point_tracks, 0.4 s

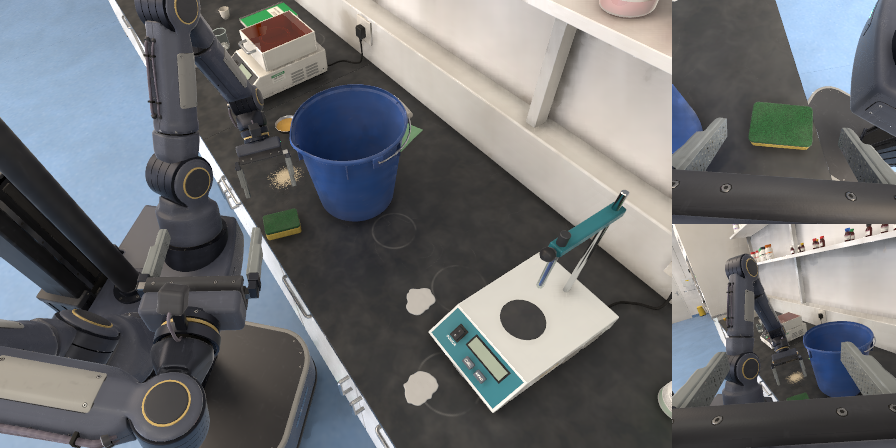R -164 20 585, -2 -75 66, 100 -2 1, 110. L -169 -94 1158, 25 95 17, -96 26 -5, 110. Camera 962, -11 -60 -79
0: (191.1, 321.0, 0.505)
1: (158.9, 239.6, 0.584)
2: (258.8, 237.8, 0.585)
10: (256.5, 140.7, 1.137)
11: (245.0, 193.0, 1.155)
12: (293.9, 180.0, 1.161)

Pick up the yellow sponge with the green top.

0: (191.6, 320.9, 0.506)
1: (159.2, 239.6, 0.584)
2: (259.0, 237.6, 0.586)
10: (262.2, 151.3, 1.158)
11: (249.8, 202.1, 1.178)
12: (298.0, 190.4, 1.184)
